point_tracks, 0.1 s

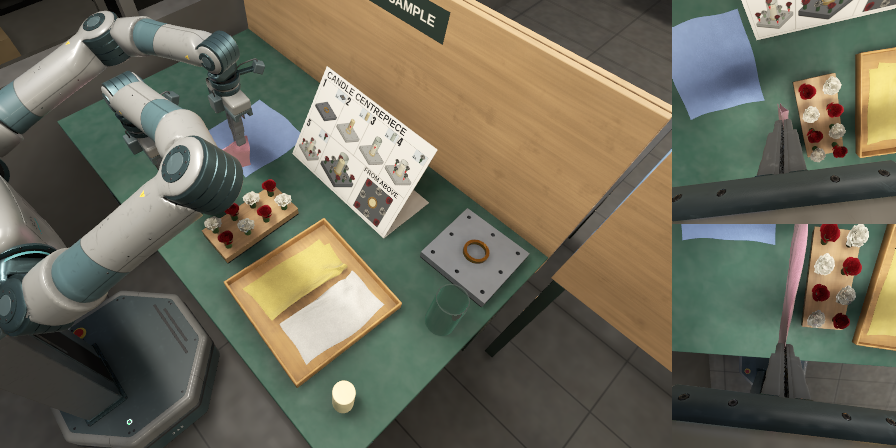R -415 -117 1084, -1 54 84, 62 66 -42, 2. L -254 -222 1155, -1 55 83, 61 66 -43, 2. Base. Camera 1078, 1 -54 -84
0: (149.7, 141.8, 0.983)
1: (164.6, 172.9, 1.089)
2: (168.6, 178.4, 1.080)
10: (229.7, 102.5, 1.055)
11: (240.6, 140.7, 1.150)
12: (236.3, 135.9, 1.159)
base: (0.000, 0.000, 0.000)

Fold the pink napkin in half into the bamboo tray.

0: (149.9, 142.2, 0.982)
1: (164.9, 173.4, 1.087)
2: (168.6, 178.4, 1.079)
10: (230.3, 103.2, 1.054)
11: (240.8, 141.1, 1.149)
12: (236.9, 136.6, 1.158)
base: (0.000, -0.028, 0.000)
